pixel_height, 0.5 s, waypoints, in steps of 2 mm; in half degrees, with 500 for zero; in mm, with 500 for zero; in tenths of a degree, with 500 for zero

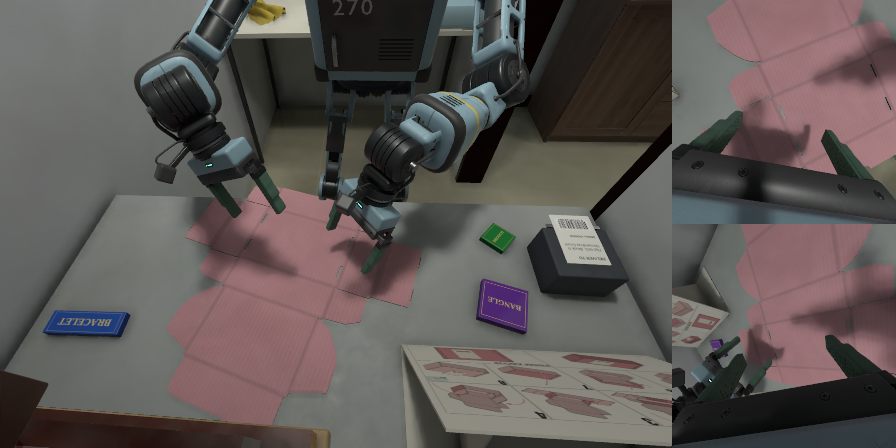R -165 441 371, 38 88 -30, -82 47 32, 110. L 4 528 344, -35 91 -22, -55 -1 83, 110. Base. Camera 1390, -3 80 60, 100 4 0

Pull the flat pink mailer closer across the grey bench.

R254206475 L348244431 B488428506
